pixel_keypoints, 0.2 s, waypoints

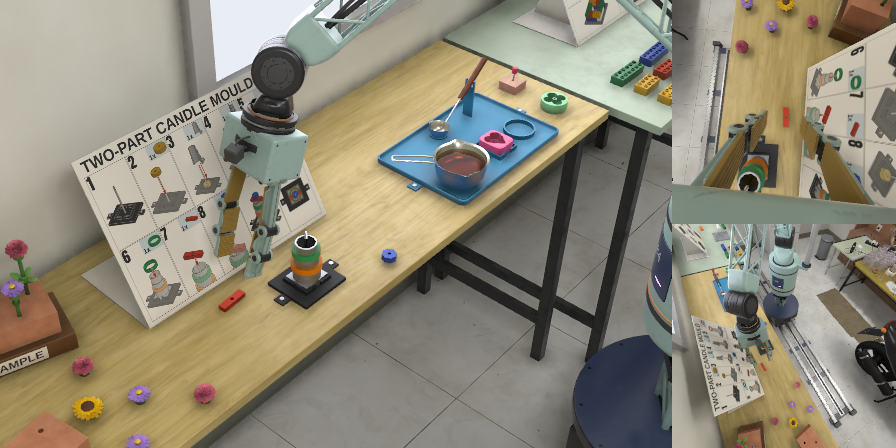R -164 50 1755, -23 88 42, -70 -45 56, 67. Camera 1253, 0 -78 -63

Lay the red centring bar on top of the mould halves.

R408474512414585510376551508
